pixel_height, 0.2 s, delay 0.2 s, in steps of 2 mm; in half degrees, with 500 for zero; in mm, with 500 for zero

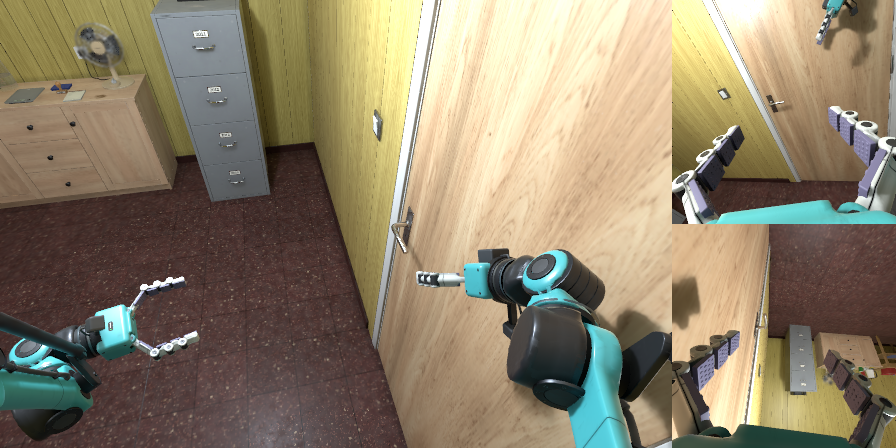R 219 538 411, -21 75 63, -98 -13 -18, 116. L -292 611 388, 89 7 44, 43 14 -89, 116. Camera 1815, 0 70 72, 100 0 0

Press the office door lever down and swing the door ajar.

R428263623508448441479 L191306602
